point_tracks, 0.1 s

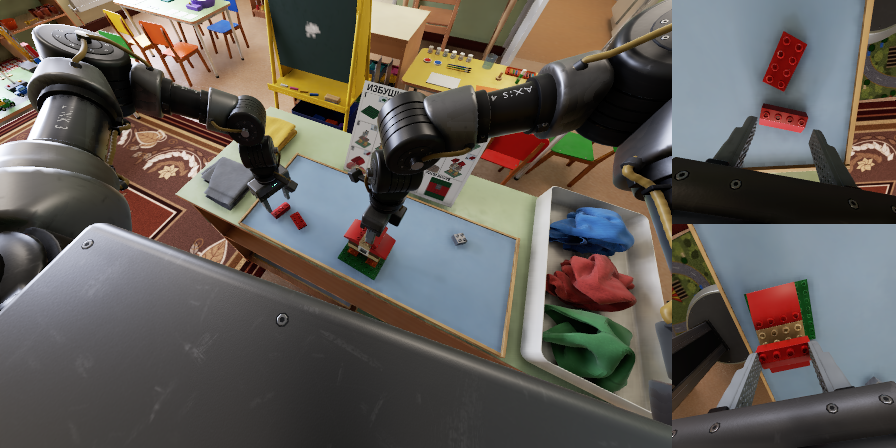R 100 13 557, 1 49 87, 54 -74 41, 56. L -188 -71 722, 0 49 87, -70 62 -35, 62. Base. Camera 665, 0 -49 -87
0: (384.3, 200.2, 0.452)
1: (368.0, 240.0, 0.541)
2: (382.3, 217.1, 0.572)
10: (266.9, 175.8, 0.618)
11: (266.5, 208.7, 0.708)
12: (286.6, 193.6, 0.737)
base: (0.000, 0.000, 0.000)

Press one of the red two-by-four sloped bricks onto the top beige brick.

0: (384.0, 200.9, 0.453)
1: (368.8, 239.0, 0.544)
2: (381.3, 219.0, 0.571)
10: (267.1, 176.0, 0.617)
11: (266.7, 208.9, 0.707)
12: (286.8, 193.8, 0.736)
